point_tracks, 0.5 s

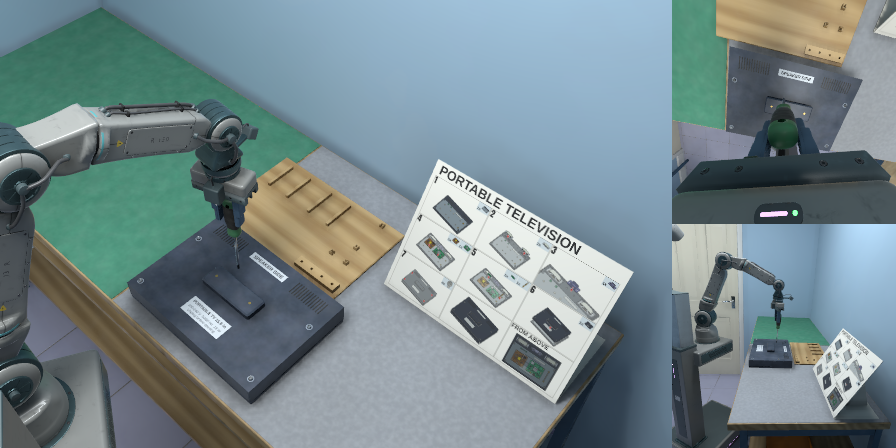R -199 -15 1399, 0 66 75, 91 32 -28, 31. Base. Camera 1286, -1 -66 -75
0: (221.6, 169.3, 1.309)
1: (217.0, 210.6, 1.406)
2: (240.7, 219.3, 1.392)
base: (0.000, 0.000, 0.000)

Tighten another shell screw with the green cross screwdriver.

0: (186.4, 148.3, 1.350)
1: (185.1, 197.5, 1.434)
2: (205.0, 189.5, 1.449)
